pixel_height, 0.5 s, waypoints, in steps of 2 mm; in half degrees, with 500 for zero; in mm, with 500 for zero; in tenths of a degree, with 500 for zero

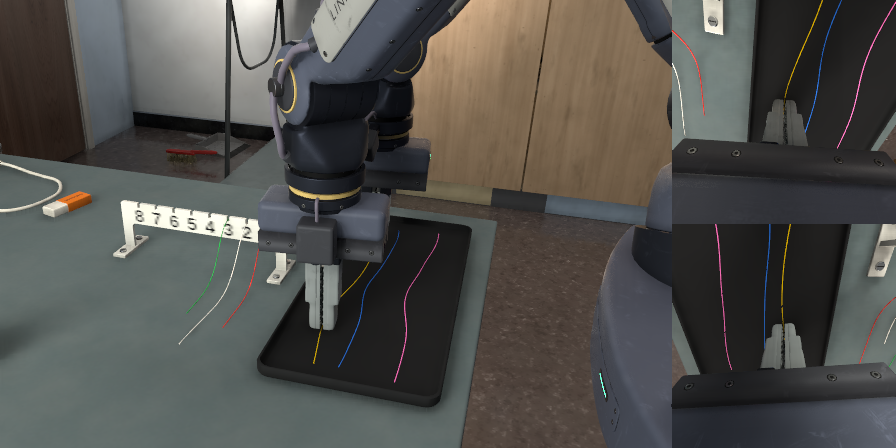R 53 349 698, 0 100 0, -99 0 17, 2. L -4 349 534, 1 100 0, 98 -1 -17, 2. Base. Camera 1215, 1 43 90, 100 -2 0

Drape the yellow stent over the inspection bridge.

R367204454500502500504 L314274453500502500504 B500500500
